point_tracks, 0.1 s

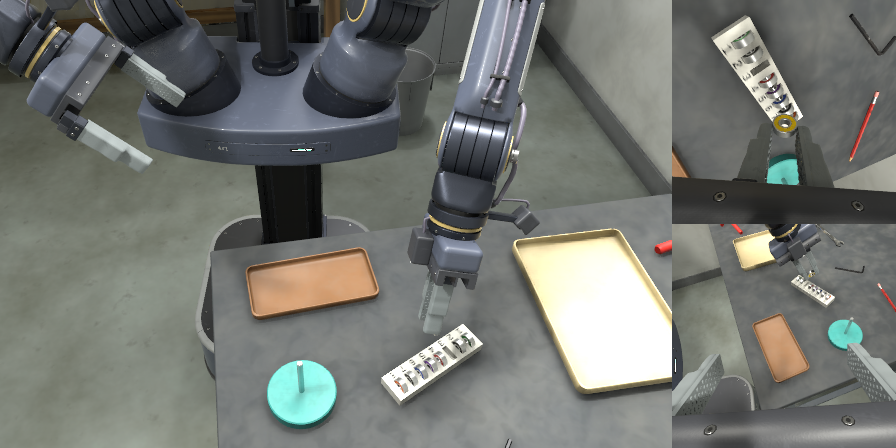R -204 -111 679, 76 51 41, -13 73 -67, 110. L 119 118 754, -16 91 37, 6 38 -92, 21. Camera 730, 1 -68 -74
0: (55.0, 59.7, 0.630)
1: (173.1, 91.6, 0.722)
2: (135.5, 163.0, 0.635)
10: (451.9, 229.9, 0.709)
11: (432.9, 325.2, 0.735)
12: (426.4, 308.2, 0.773)

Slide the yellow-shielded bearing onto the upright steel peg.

0: (55.1, 59.6, 0.630)
1: (173.2, 91.6, 0.722)
2: (135.6, 162.9, 0.635)
10: (439.4, 224.5, 0.714)
11: (421.5, 317.8, 0.742)
12: (420.7, 310.6, 0.761)
